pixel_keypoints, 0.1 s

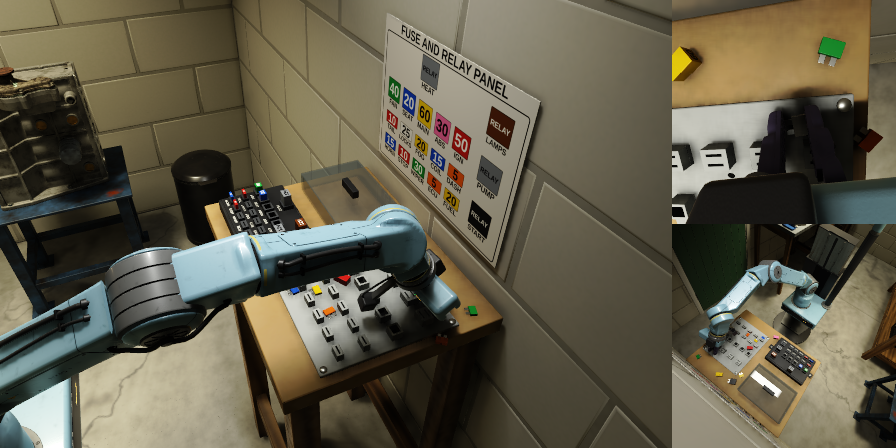R 162 124 862, 41 54 73, 49 55 -68, 18. Base. Camera 1509, 0 -78 -63

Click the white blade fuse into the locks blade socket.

R572552496589598489597610504 B500500500
